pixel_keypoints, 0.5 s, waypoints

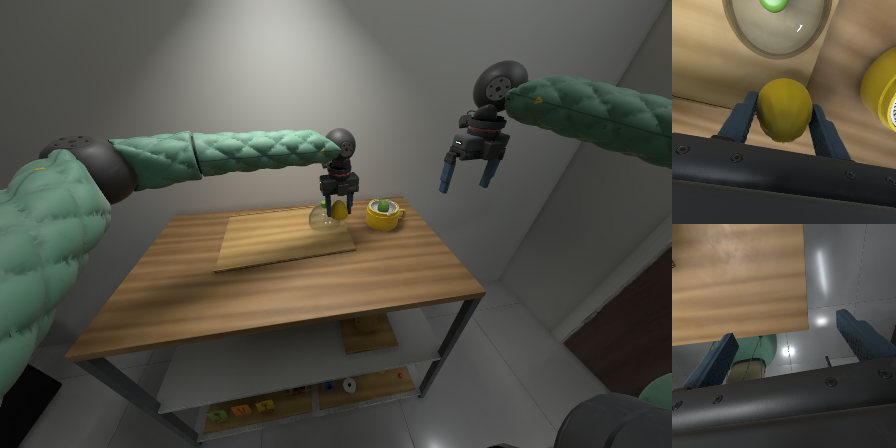R 322 -98 561, 0 82 57, 97 -15 21, 110. L 10 -41 727, 0 83 56, 96 -15 22, 56. Camera 488, 0 -82 -57

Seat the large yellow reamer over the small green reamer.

R644365499604445500648436500 L547400563552450557535454561
